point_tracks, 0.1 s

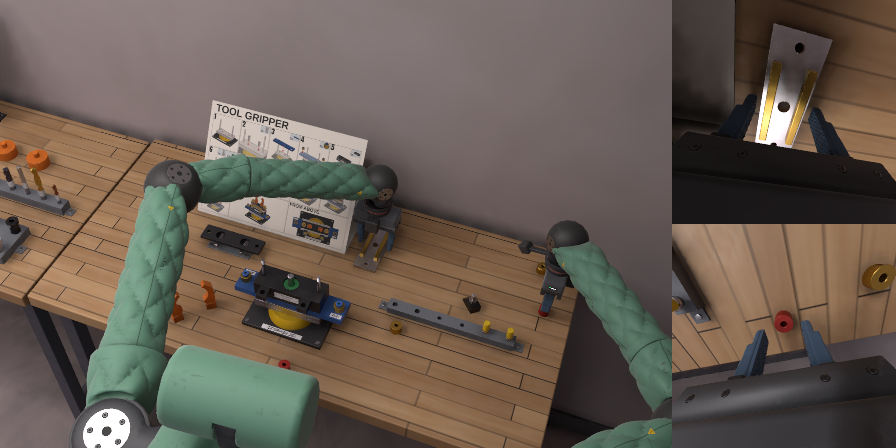R 499 176 1893, -1 68 74, 36 -69 63, 43. L 102 43 2053, 0 67 74, 93 28 -25, 67. Base. Camera 1566, 0 -68 -74
0: (558.0, 265.4, 1.804)
1: (544.6, 308.1, 1.873)
2: (549.9, 288.0, 1.913)
10: (376.8, 207.6, 1.964)
11: (391.0, 244.9, 2.042)
12: (358.9, 235.1, 2.064)
base: (0.000, 0.000, 0.000)

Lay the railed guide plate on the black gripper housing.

0: (558.0, 265.4, 1.804)
1: (544.6, 308.1, 1.872)
2: (549.9, 288.0, 1.912)
10: (376.6, 210.3, 1.971)
11: (390.8, 247.3, 2.049)
12: (358.8, 237.6, 2.071)
